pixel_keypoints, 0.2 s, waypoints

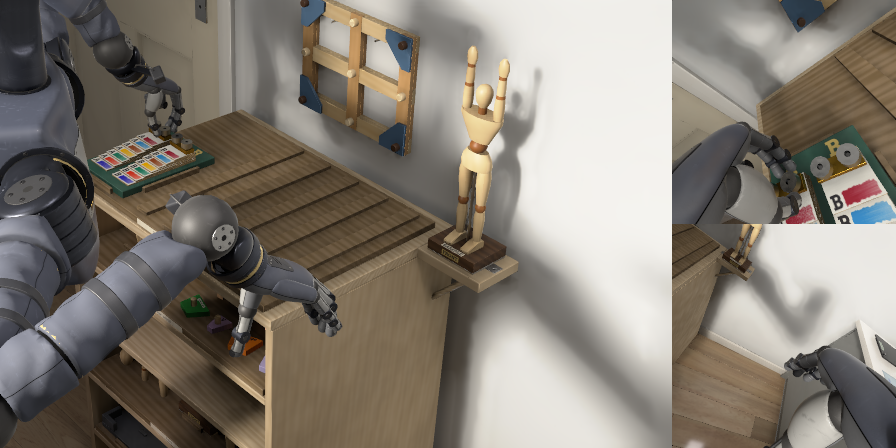R -71 136 1395, -3 85 53, 84 -26 48, 96, tips 15 -12 123, 21 106 124, 4 106 125, -13 107 122, -28 104 102. L -345 -194 2253, -4 85 52, -64 38 -67, 22, tips 15 -28 124, 24 -64 126, 6 -66 125, -10 -41 65, -22 -39 60. Base. Camera 1109, 4 -85 -53

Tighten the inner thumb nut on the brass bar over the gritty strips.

R443541500 L326273500322359501335351499t500496500i500506500m500505500r500500500l500500500 B500500500
